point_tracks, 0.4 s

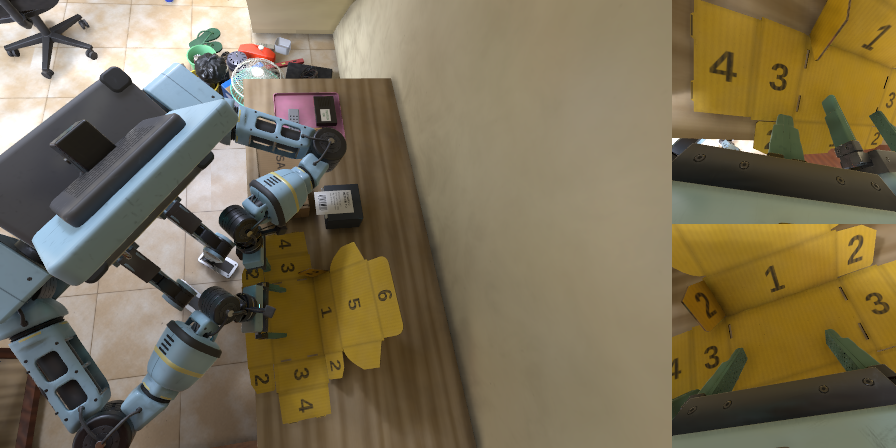R -150 241 943, 54 28 79, 6 93 -37, 110. L -197 122 978, 15 59 79, 14 78 -61, 0. Base. Camera 1022, 12 -37 -92
0: (247.5, 307.5, 0.848)
1: (280.0, 287.5, 0.967)
2: (280.3, 336.1, 0.919)
10: (250.6, 243.0, 0.883)
11: (265.3, 269.0, 0.972)
12: (265.1, 263.0, 0.984)
base: (0.000, 0.000, 0.000)

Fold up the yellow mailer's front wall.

0: (283.8, 309.5, 0.803)
1: (308.3, 288.1, 0.928)
2: (312.3, 338.8, 0.880)
10: (211.3, 266.6, 0.849)
11: (235.0, 284.5, 0.948)
12: (235.0, 277.5, 0.958)
